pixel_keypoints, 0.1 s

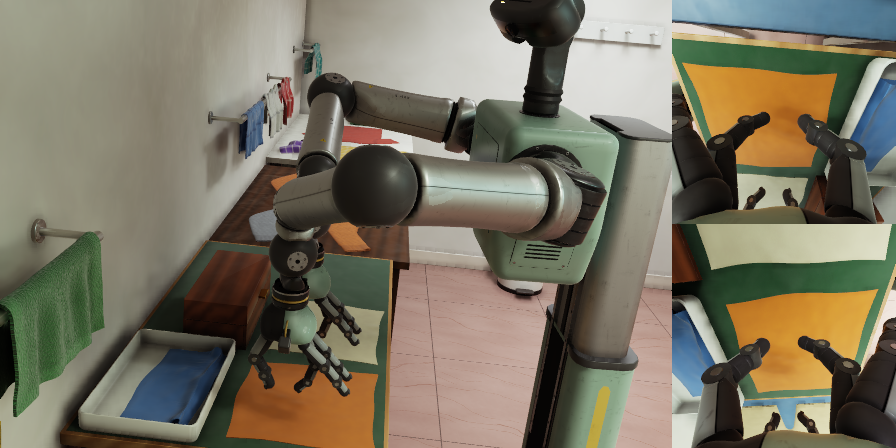R -65 209 1333, -8 94 32, 99 11 -7, 32, tips 0 -26 145, 23 103 129, 0 24 147, -23 102 129. L -86 264 1171, -8 94 33, -99 -11 6, 32, tips 0 25 145, 23 -102 129, 0 -24 146, -23 -102 129. Base. Camera 733, 8 -94 -33

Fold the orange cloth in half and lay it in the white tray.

R480586502464669502488674502t500500500i500499500m500500500r500500500 L464650502444742502477747502t500500500i500499499m500501500r500500500 B500500500
